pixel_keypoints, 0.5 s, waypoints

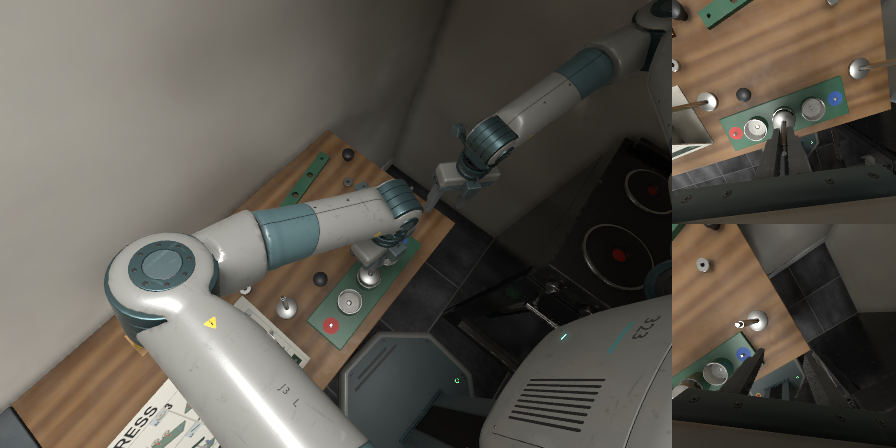R 278 -50 874, -6 41 91, 99 -12 12, 72. L 88 91 767, -2 46 89, 78 -55 30, 11. Base. Camera 876, 6 -41 -91

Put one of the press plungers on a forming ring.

R624433500589473500622467500 L542534539539560532532567537 B500500500
